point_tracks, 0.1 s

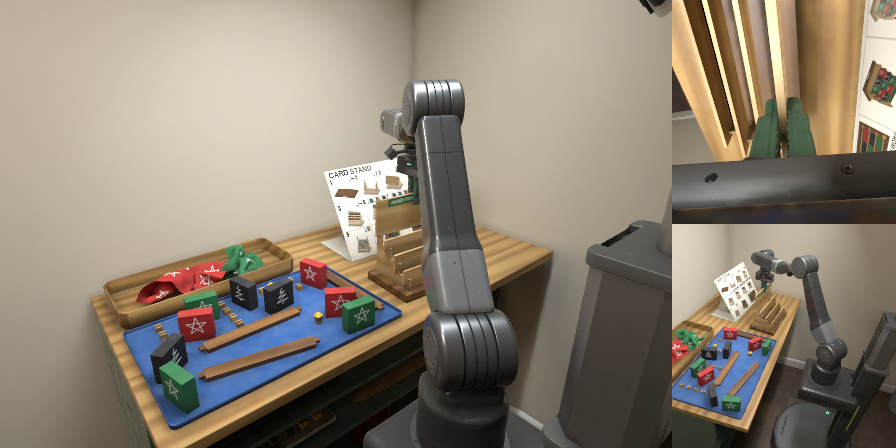R 226 -72 1253, 2 93 36, -54 -29 79, 6. Base. Camera 618, -2 -93 -36
0: (415.0, 157.2, 1.210)
1: (416.3, 199.3, 1.243)
2: (410.3, 197.1, 1.263)
base: (0.000, 0.000, 0.000)

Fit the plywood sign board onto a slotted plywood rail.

0: (414.8, 161.5, 1.215)
1: (415.5, 203.1, 1.250)
2: (410.8, 201.3, 1.266)
base: (0.000, 0.000, 0.001)
